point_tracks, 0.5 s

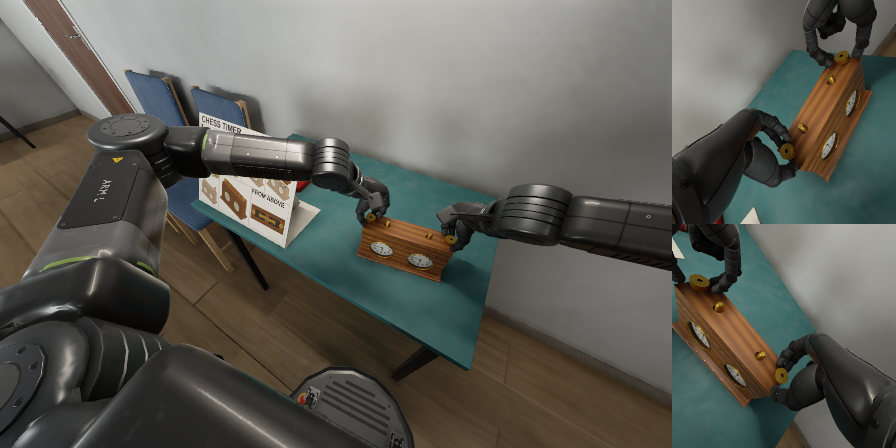R 270 36 524, 3 65 76, 8 -76 65, 31, tips 15 24 124, 24 70 125, 6 70 125, -10 41 65, -22 39 59. L 88 -19 577, 3 65 76, -80 47 -37, 31, tips 15 -24 124, 24 -70 125, 6 -69 125, -10 -41 66, -22 -40 58. Base. Camera 1348, -3 -65 -76
0: (472.6, 200.9, 0.433)
1: (453.3, 247.1, 0.508)
2: (447.8, 229.8, 0.541)
3: (0.015, 0.024, 0.124)
4: (0.024, 0.070, 0.125)
5: (0.006, 0.070, 0.125)
6: (-0.010, 0.041, 0.065)
7: (-0.022, 0.039, 0.059)
10: (374.2, 178.5, 0.486)
11: (361.8, 220.4, 0.568)
12: (376.5, 211.4, 0.587)
13: (0.015, -0.024, 0.124)
14: (0.024, -0.070, 0.125)
15: (0.006, -0.069, 0.125)
16: (-0.010, -0.041, 0.066)
17: (-0.022, -0.040, 0.058)
base: (0.000, 0.000, 0.000)

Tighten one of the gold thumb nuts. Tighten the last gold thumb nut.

0: (473.6, 201.1, 0.433)
1: (460.3, 245.3, 0.511)
2: (441.8, 231.2, 0.538)
6: (-0.010, 0.040, 0.065)
7: (-0.021, 0.039, 0.058)
10: (374.5, 178.2, 0.486)
11: (368.2, 222.9, 0.561)
12: (370.8, 208.6, 0.593)
17: (-0.021, -0.039, 0.060)
